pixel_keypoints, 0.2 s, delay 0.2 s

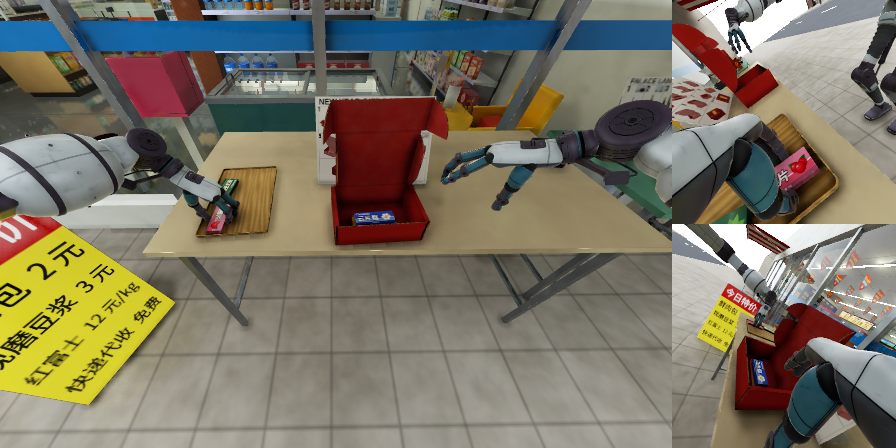R 345 -84 566, -28 55 79, -87 -50 4, 119, tips 21 -14 152, 30 129 154, 5 130 155. L -382 -24 723, -1 67 74, -100 -3 2, 49, tips 21 -23 153, 30 -93 154, 6 -94 154. Base. Head 0 48. Camera 1345, 0 -67 -74

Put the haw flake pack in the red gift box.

R678393501t500501500i500500501m500499500 L366444501373488501391488501t501493500i500503500m500502501 B500500500
